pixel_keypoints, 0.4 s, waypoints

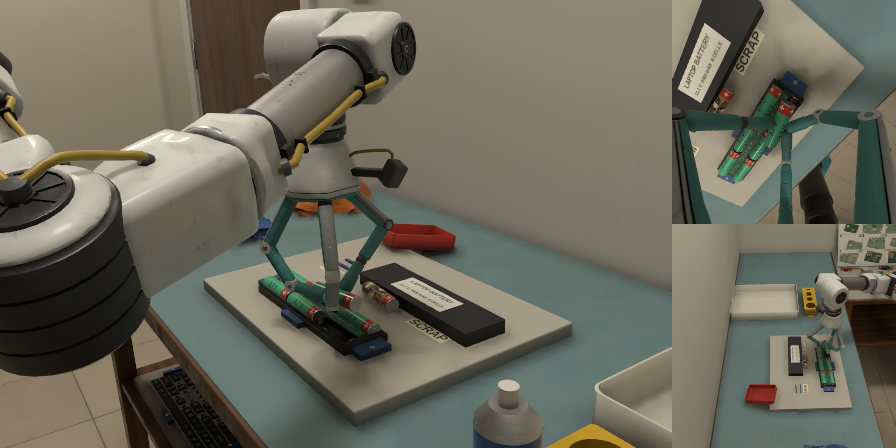R -7 104 732, 6 95 32, -80 23 -55, 12, tips 0 -20 167, 9 5 166, -3 6 168. Base. Camera 372, -5 -95 -31

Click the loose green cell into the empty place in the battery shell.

R486502499500649493485657502t500507497i500496499m502491496 B500499500
